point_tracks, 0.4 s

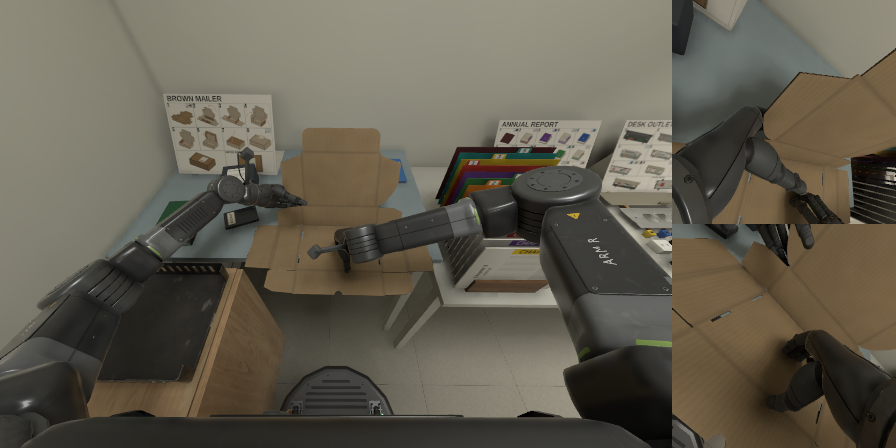R 21 97 668, 0 67 74, -21 -72 66, 72, tips 15 3 125, 21 90 125, 4 91 125, -13 91 122, -28 92 108. L -103 -77 700, 94 26 22, 14 29 -95, 96, tips 16 9 124, 21 -106 124, 4 -105 126, -13 -105 122, -27 -103 103. Base. Head 0 49. Camera 586, 0 -66 -75
0: (343.1, 229.4, 0.579)
1: (345.9, 268.9, 0.638)
2: (338.7, 243.5, 0.699)
3: (0.015, 0.003, 0.125)
4: (0.021, 0.090, 0.125)
5: (0.004, 0.091, 0.125)
6: (-0.013, 0.091, 0.122)
7: (-0.028, 0.092, 0.108)
10: (263.1, 186.8, 0.673)
11: (302.0, 202.0, 0.645)
12: (301.9, 195.0, 0.755)
13: (0.016, 0.009, 0.124)
14: (0.021, -0.106, 0.124)
15: (0.004, -0.105, 0.126)
16: (-0.013, -0.105, 0.122)
17: (-0.027, -0.103, 0.103)
base: (0.000, 0.000, 0.000)
head: (0.001, 0.851)

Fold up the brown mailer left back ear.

0: (343.3, 231.4, 0.586)
1: (346.4, 271.5, 0.641)
2: (338.8, 245.7, 0.705)
3: (0.015, 0.004, 0.125)
4: (0.021, 0.091, 0.125)
5: (0.005, 0.098, 0.127)
10: (258.3, 184.0, 0.697)
11: (294.7, 199.2, 0.665)
12: (295.5, 196.7, 0.778)
13: (0.016, 0.011, 0.124)
14: (0.021, -0.105, 0.124)
17: (-0.028, -0.104, 0.103)
